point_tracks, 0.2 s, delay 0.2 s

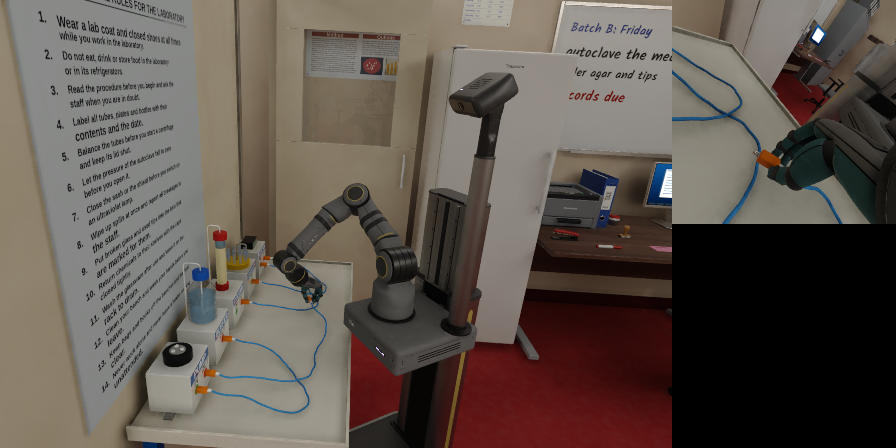R -90 269 1500, -12 86 50, 94 -7 33, 8, tips 12 28 104, 21 49 105, 5 48 105. Base. Camera 813, 5 -94 -34
0: (312.6, 271.8, 1.439)
1: (305.8, 299.3, 1.495)
2: (313.3, 298.3, 1.505)
3: (0.012, 0.028, 0.104)
4: (0.021, 0.049, 0.105)
5: (0.005, 0.048, 0.105)
base: (0.000, 0.000, 0.000)

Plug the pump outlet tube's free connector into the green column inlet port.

0: (281.6, 275.2, 1.382)
1: (272.4, 306.4, 1.419)
2: (276.5, 304.4, 1.435)
3: (0.014, 0.046, 0.097)
4: (0.019, 0.040, 0.102)
5: (0.004, 0.040, 0.101)
